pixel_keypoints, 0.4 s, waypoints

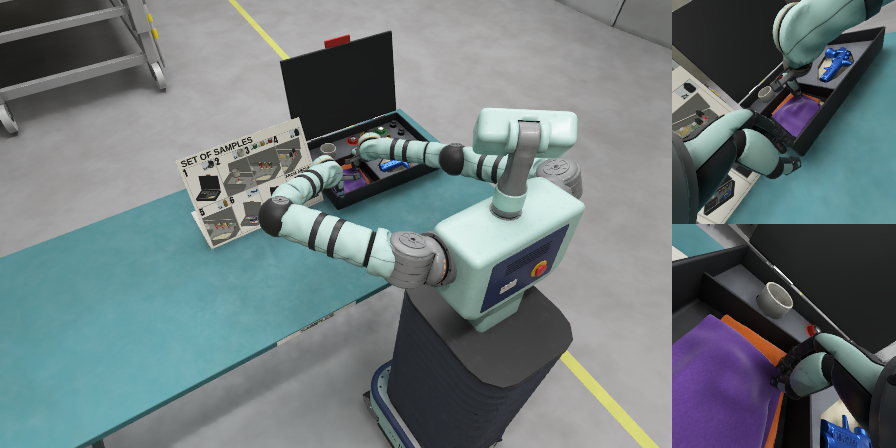R 72 -202 1712, -4 67 74, -24 -73 65, 1, tips 13 33 103, 17 47 104, 4 47 104. L 16 -102 1485, 27 65 71, 16 70 -70, 16, tips 13 -25 104, 18 -54 105, 3 -54 105. Base. Camera 1180, 0 -66 -75

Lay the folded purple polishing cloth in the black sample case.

R521377501518417503518415499t501513495i500491496m500496498 L494409500504455502503447497t500500500i500500500m500500500 B500501500
